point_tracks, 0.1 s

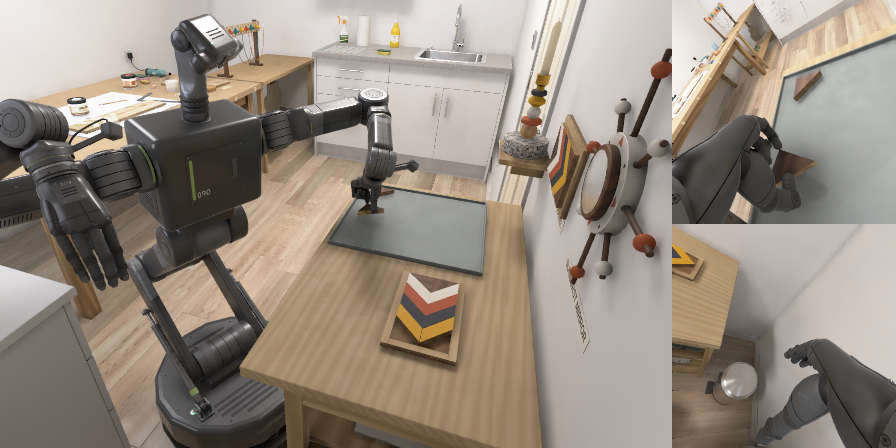R -369 55 663, -2 85 53, 71 39 -59, 96, tips 15 -12 123, 21 106 124, 4 106 125, -13 107 122, -28 104 102. L 101 -48 1261, -2 85 52, 23 51 -83, 23, tips 17 -20 107, 17 -72 108, 7 -45 63, -10 -41 57, -22 -41 51. Base. Camera 663, 2 -85 -53
0: (81.6, 190.5, 0.600)
1: (90.8, 242.5, 0.697)
2: (118.3, 274.2, 0.628)
3: (0.015, -0.012, 0.123)
4: (0.021, 0.106, 0.124)
5: (0.004, 0.106, 0.125)
6: (-0.013, 0.107, 0.122)
7: (-0.028, 0.104, 0.102)
10: (370.8, 170.9, 1.199)
11: (370.3, 210.6, 1.244)
12: (366.1, 203.8, 1.279)
13: (0.017, -0.020, 0.107)
14: (0.017, -0.072, 0.108)
15: (0.007, -0.045, 0.063)
16: (-0.010, -0.041, 0.057)
17: (-0.022, -0.041, 0.051)
base: (0.000, 0.000, 0.000)

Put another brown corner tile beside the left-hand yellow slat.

0: (81.6, 190.7, 0.600)
1: (90.8, 242.6, 0.697)
2: (118.4, 274.4, 0.628)
10: (375.0, 173.8, 1.161)
11: (374.5, 213.0, 1.214)
12: (369.6, 208.8, 1.235)
13: (0.017, -0.024, 0.105)
14: (0.017, -0.067, 0.106)
15: (0.007, -0.044, 0.063)
16: (-0.010, -0.042, 0.056)
17: (-0.021, -0.041, 0.051)
